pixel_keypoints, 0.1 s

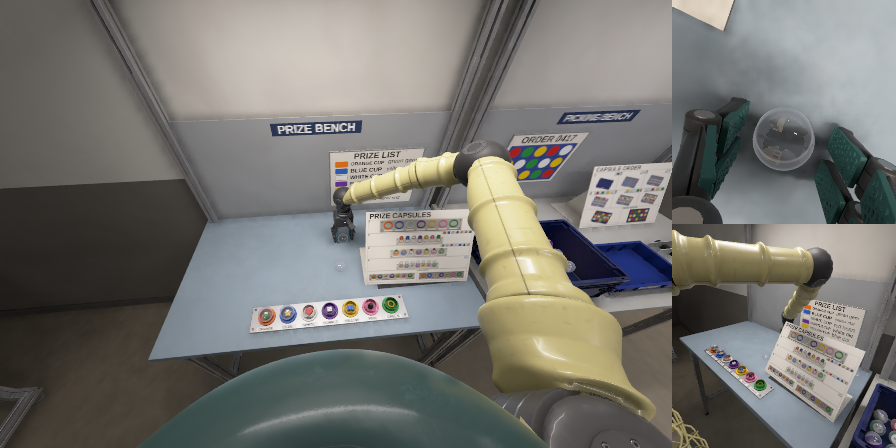R 33 55 1064, 1 70 71, -98 14 -12, 66. Base. Camera 826, 0 -70 -71

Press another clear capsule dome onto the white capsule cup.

R506491505515516505497520505 B500500500
